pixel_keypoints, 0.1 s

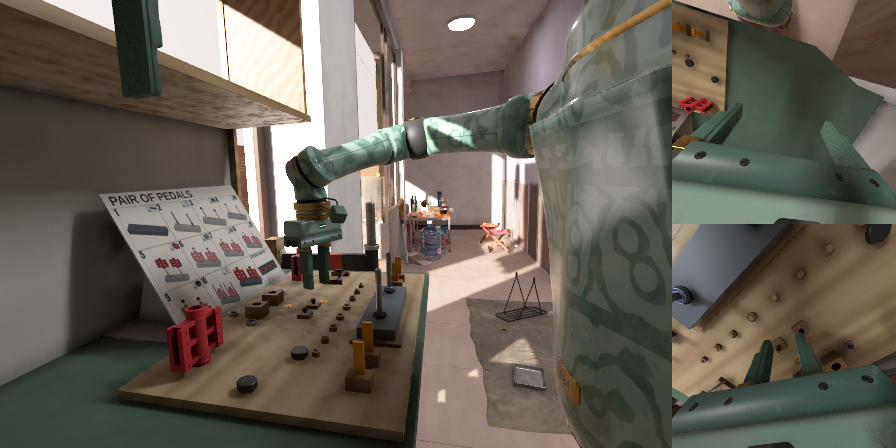R -38 108 698, 5 99 13, -67 13 -73, 32. L -129 -79 154, 5 99 13, -24 14 -96, 110. Base. Camera 1078, -5 -99 -13

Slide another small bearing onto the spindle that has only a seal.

R456493482471582479448591487 L151046499070116500311282500 B500500500
